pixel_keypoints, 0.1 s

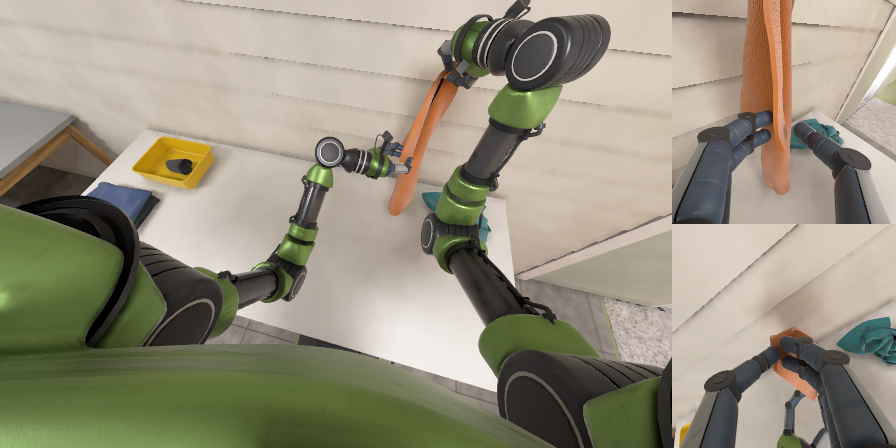R 256 -332 483, 16 -33 93, 77 63 9, 0, tips 0 -13 145, 12 3 146, -12 4 145. L 198 -197 651, 78 -32 53, 56 73 -40, 23, tips 0 19 146, 12 -19 147, -12 -21 147. Base. Camera 1645, 0 -48 -88

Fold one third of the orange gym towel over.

R640237500t500517492i500486493m500490496 L538408500571402503563392497t500494500i500506500m500505500 B500500500
